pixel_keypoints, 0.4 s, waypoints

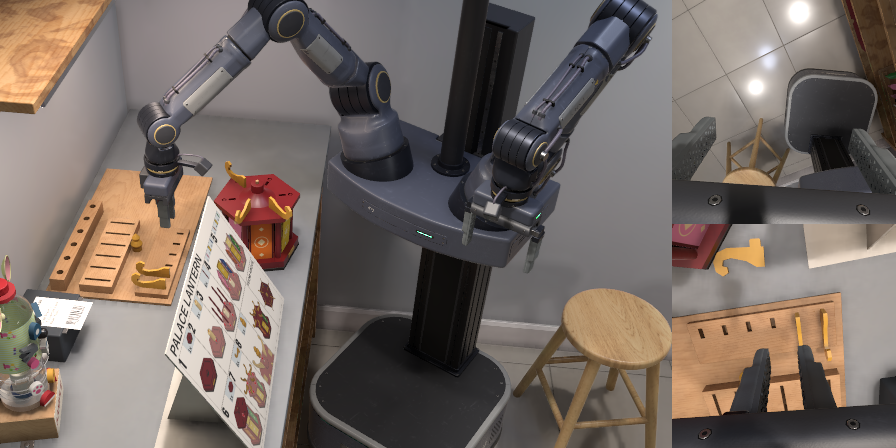R -347 -14 1808, -4 78 62, -14 61 -78, 22. L 286 48 1551, -5 78 62, -82 -39 43, 110. Base. Camera 1292, 5 -78 -62

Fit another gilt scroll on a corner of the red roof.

R321481526328539525323558525 L671458500627517500693561500
